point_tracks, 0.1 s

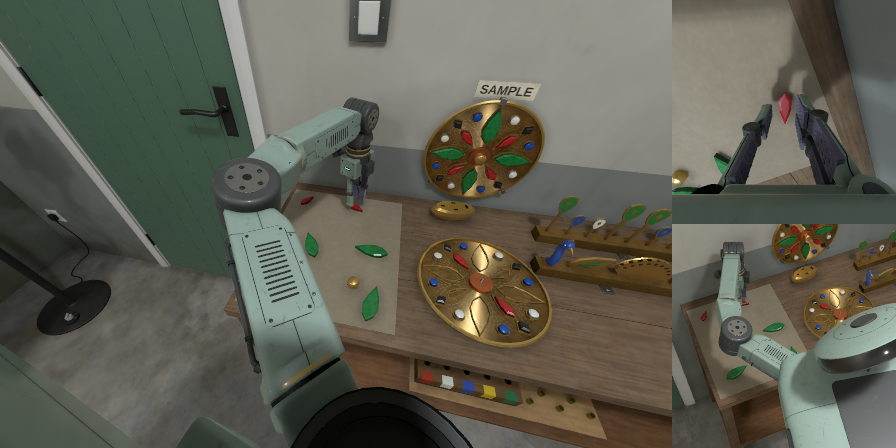R 57 -81 770, 0 71 70, 65 -53 55, 30. Base. Camera 1307, 0 -72 -70
0: (356.1, 161.4, 0.686)
1: (348.6, 200.3, 0.757)
2: (358.6, 192.5, 0.784)
base: (0.000, 0.000, 0.000)

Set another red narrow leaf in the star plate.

0: (356.2, 163.8, 0.693)
1: (348.8, 202.2, 0.763)
2: (358.7, 194.4, 0.790)
